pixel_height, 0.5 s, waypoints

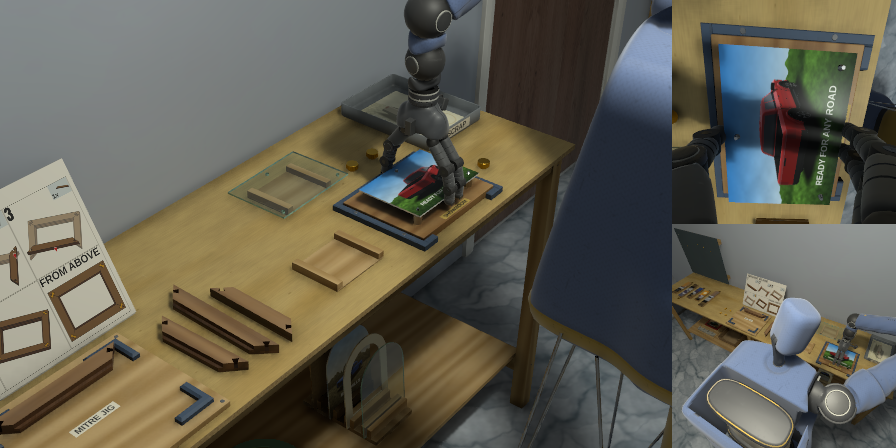R 175 1200 1932, 1 100 -1, 77 -2 -63, 144, tips 0 -84 177, 15 82 178, -15 83 179. Base. Camera 1253, 0 56 83, 100 0 0

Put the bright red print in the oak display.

R419181045500500500499t500499500i500501500m500501500 B500500500
